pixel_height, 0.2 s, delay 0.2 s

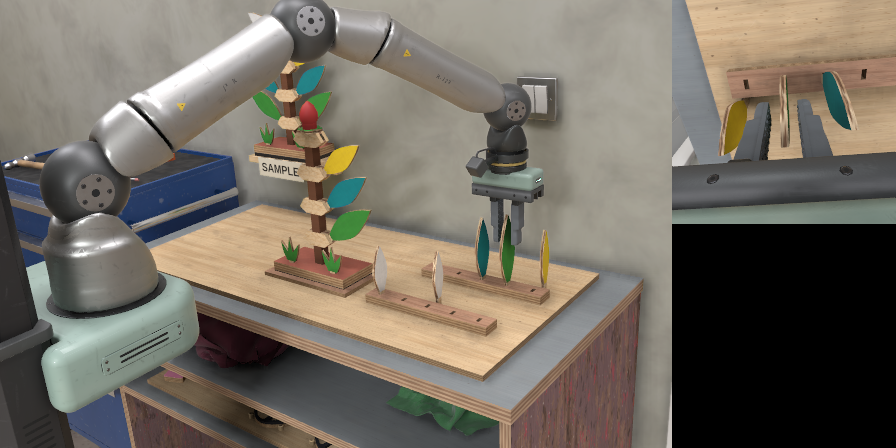R 259 473 1211, 0 100 -1, -76 0 65, 23. Base. Camera 593, -3 33 94, 100 8 0

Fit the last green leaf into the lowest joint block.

R506232124500500500477 B500500500
